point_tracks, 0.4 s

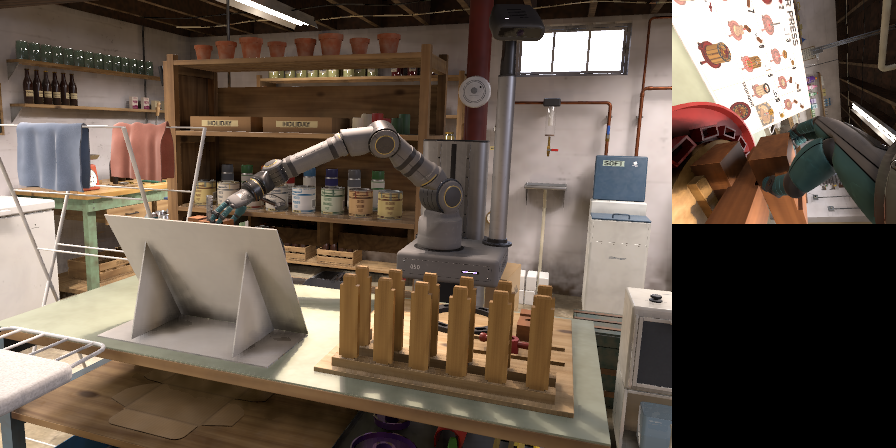R -306 5 1529, -57 82 11, -37 -13 -92, 41, tips 11 13 104, 20 66 105, 5 67 105. Base. Camera 461, 1 -99 -17
0: (245.2, 187.8, 1.515)
1: (226.7, 226.2, 1.557)
2: (214.0, 223.3, 1.501)
3: (0.011, 0.013, 0.104)
4: (0.020, 0.066, 0.105)
5: (0.005, 0.067, 0.105)
base: (0.000, 0.000, 0.000)

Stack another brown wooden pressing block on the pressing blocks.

0: (244.4, 188.5, 1.513)
1: (224.6, 226.7, 1.548)
2: (214.7, 224.5, 1.506)
3: (0.018, 0.040, 0.097)
4: (0.019, 0.053, 0.103)
5: (0.005, 0.054, 0.102)
